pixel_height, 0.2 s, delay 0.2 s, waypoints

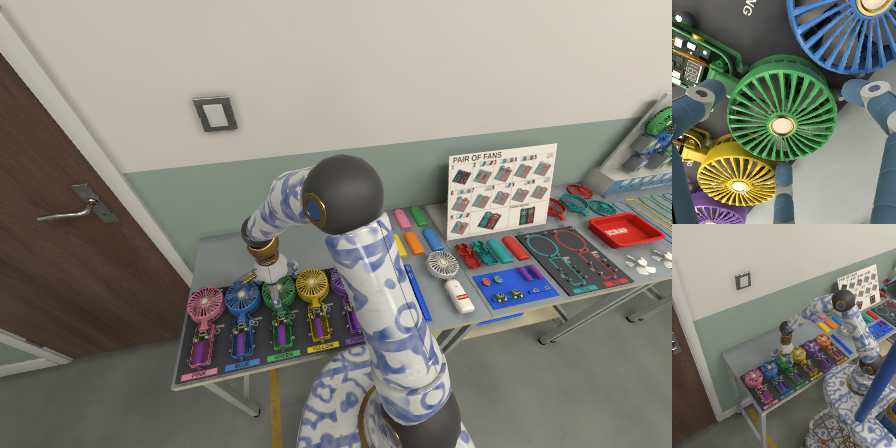R -170 678 387, 0 100 2, -21 -1 98, 104, tips 0 -60 147, 52 30 147, -52 30 147. Base. Camera 730, 0 73 69, 100 0 0

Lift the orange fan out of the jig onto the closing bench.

R292277086500500500502t500500500i500500500m499501500 B500500500
